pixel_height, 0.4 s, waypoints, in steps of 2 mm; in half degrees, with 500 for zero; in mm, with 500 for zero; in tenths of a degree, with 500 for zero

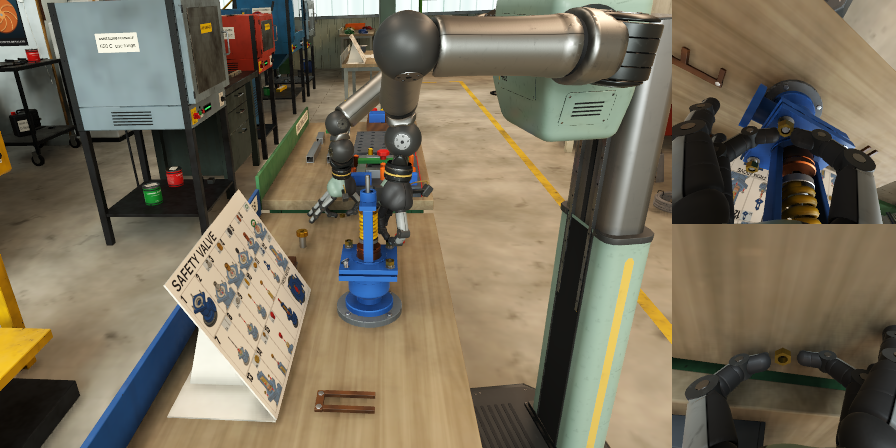R -5 652 1533, -2 99 14, -98 0 -20, 27, tips 0 -23 129, 23 103 129, 0 21 131, -23 101 131. L 99 506 1035, -13 99 -5, 38 1 -92, 11, tips 0 16 129, 23 -78 145, 0 -12 130, -23 -78 145. Base. Camera 1434, -2 40 91, 100 4 0

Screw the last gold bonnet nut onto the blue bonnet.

R341215391500498500495t500503500i500499501m500496500r500502498 L387241464500500500489t500496498i500500500m500504498r500500500 B500500500
